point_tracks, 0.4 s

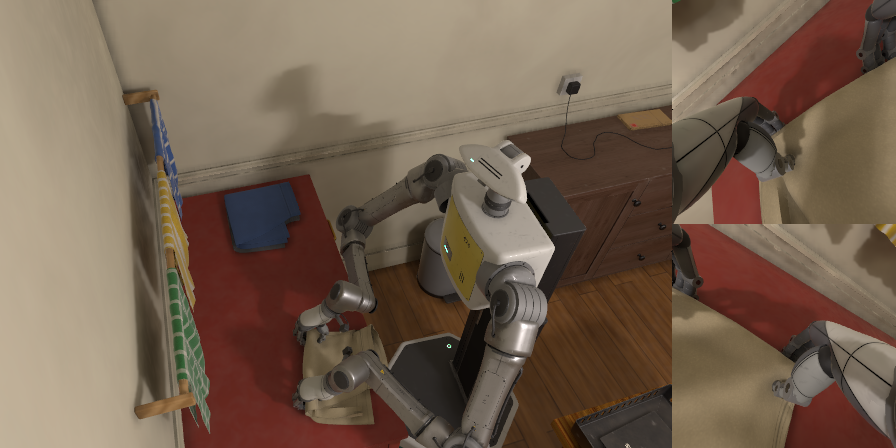R -72 370 1703, 4 71 70, -100 4 3, 29, tips 16 32 133, 25 76 135, 7 77 135, -11 78 131. L -63 511 1576, 4 62 78, 100 -3 -3, 25, tips 16 -34 132, 25 -75 135, 6 -76 135, -12 -78 131. Base. Camera 2328, 0 -68 -74
0: (309.3, 317.1, 1.620)
1: (319.9, 339.2, 1.703)
2: (304.6, 339.6, 1.704)
3: (0.016, 0.032, 0.133)
4: (0.025, 0.076, 0.135)
5: (0.007, 0.077, 0.135)
6: (-0.011, 0.078, 0.131)
10: (310.2, 380.7, 1.483)
11: (321.2, 396.6, 1.576)
12: (305.8, 396.9, 1.577)
13: (0.016, -0.034, 0.132)
14: (0.025, -0.075, 0.135)
15: (0.006, -0.076, 0.135)
16: (-0.012, -0.078, 0.131)
base: (0.000, 0.000, 0.000)

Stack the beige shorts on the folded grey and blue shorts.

0: (310.9, 317.4, 1.621)
1: (321.6, 339.4, 1.704)
2: (305.8, 339.9, 1.705)
3: (0.015, 0.032, 0.133)
4: (0.025, 0.074, 0.135)
5: (0.007, 0.075, 0.135)
6: (-0.011, 0.072, 0.132)
10: (311.8, 380.9, 1.484)
11: (323.8, 396.7, 1.577)
12: (306.4, 397.1, 1.578)
13: (0.015, -0.032, 0.133)
14: (0.025, -0.074, 0.135)
16: (-0.011, -0.072, 0.131)
